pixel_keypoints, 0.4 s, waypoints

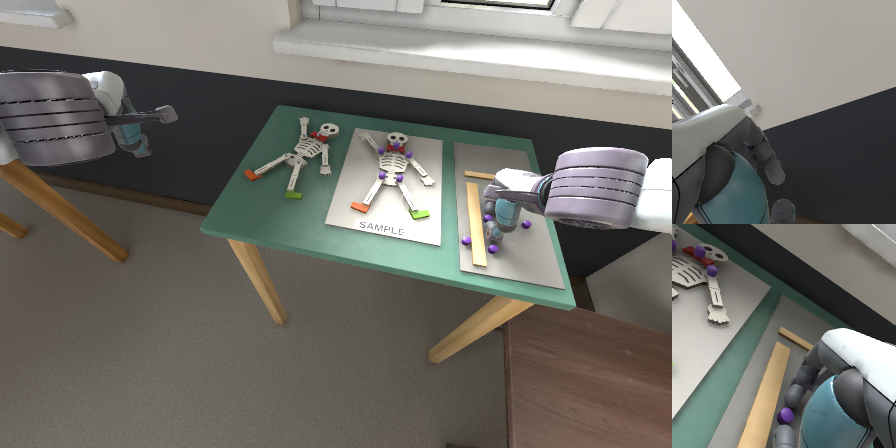R 320 -5 583, 0 59 81, 29 -77 56, 11, tips 24 36 133, 26 80 135, 9 55 93. L -371 -168 523, -21 24 95, 44 89 -12, 8, tips 25 -38 133, 26 -79 136, 9 -54 93. Base. Camera 474, 0 -59 -81

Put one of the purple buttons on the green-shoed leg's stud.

R681434502651502505651488499t500504500i500495501m500500500 L264298500306376499299353501t500500500m500500500
